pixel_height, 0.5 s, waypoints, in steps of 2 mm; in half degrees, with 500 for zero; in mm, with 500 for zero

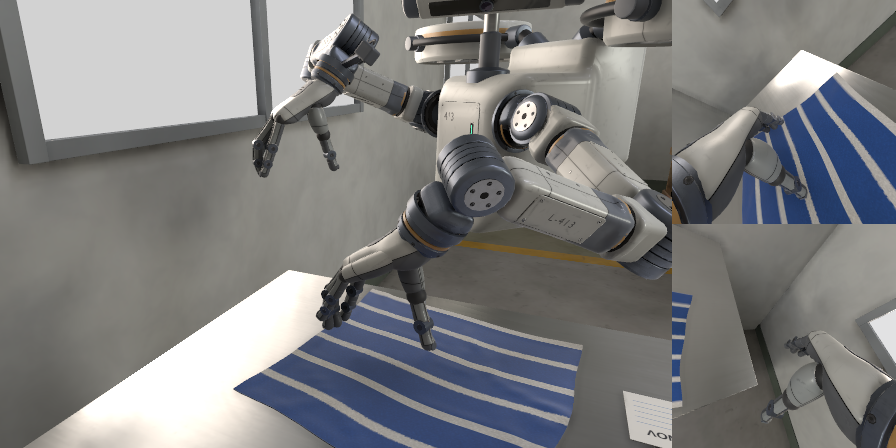R -63 129 743, 0 100 0, -95 0 -32, 96, tips 15 -12 123, 21 106 124, 4 106 125, -13 107 122, -28 104 102. L 50 280 490, 0 100 -1, 82 -1 -57, 96, tips 15 12 123, 21 -106 124, 4 -106 125, -13 -107 122, -28 -104 102. Camera 1220, -1 29 96, 100 2 0

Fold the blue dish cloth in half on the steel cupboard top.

R298166545 L381342459500500500500
